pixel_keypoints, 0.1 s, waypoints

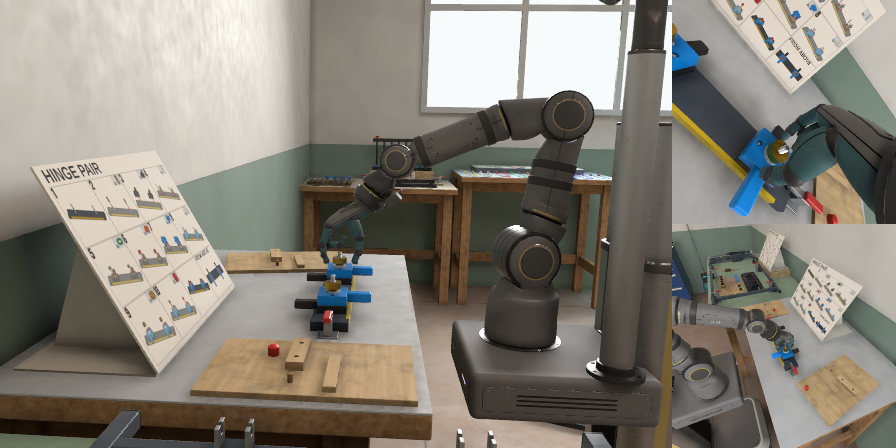R 9 67 1199, -1 99 16, -100 -2 2, 27, tips 13 12 104, 13 67 105, 5 36 62. Base. Camera 327, 2 -99 -17

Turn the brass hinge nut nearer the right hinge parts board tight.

R504459501513547515493553486t500500500i500501500m500500500 B500500500
